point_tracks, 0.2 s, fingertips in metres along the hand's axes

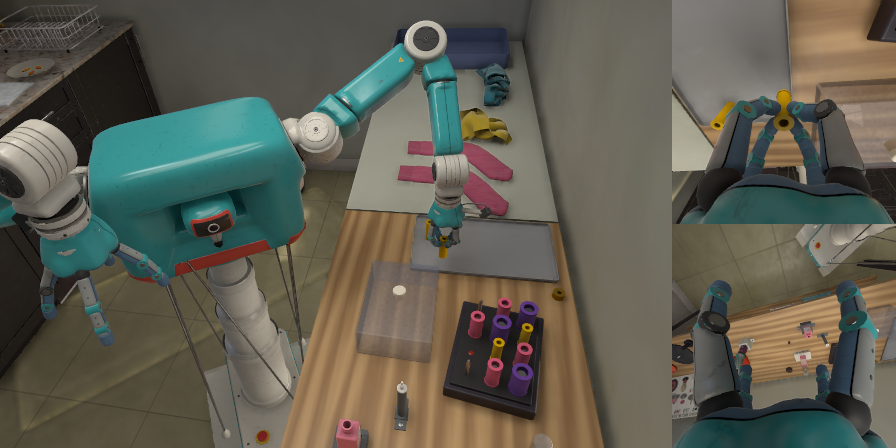R -305 95 663, 8 75 66, 95 -27 19, 126, tips 0 -73 123, 72 0 123, 0 72 123, -72 0 123. L 267 42 1229, 8 74 67, 47 56 -68, 14, tips 0 13 122, 14 0 122, 0 -14 122, -14 0 122. Base. Camera 969, -8 -75 -66
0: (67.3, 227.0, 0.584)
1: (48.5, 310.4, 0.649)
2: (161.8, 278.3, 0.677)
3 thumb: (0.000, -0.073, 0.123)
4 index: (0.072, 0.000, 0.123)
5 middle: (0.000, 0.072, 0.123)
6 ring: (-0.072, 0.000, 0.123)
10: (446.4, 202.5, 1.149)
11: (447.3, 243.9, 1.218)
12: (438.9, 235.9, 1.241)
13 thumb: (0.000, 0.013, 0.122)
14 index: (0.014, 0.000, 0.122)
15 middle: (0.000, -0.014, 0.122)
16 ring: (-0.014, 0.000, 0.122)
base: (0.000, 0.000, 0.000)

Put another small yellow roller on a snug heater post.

0: (67.0, 227.3, 0.584)
1: (48.4, 310.6, 0.650)
2: (161.7, 278.4, 0.677)
10: (457.0, 209.4, 1.100)
11: (455.4, 250.4, 1.173)
12: (450.2, 245.3, 1.187)
13 thumb: (0.000, -0.016, 0.098)
14 index: (-0.026, 0.000, 0.084)
15 middle: (0.000, 0.025, 0.084)
16 ring: (0.026, 0.000, 0.084)
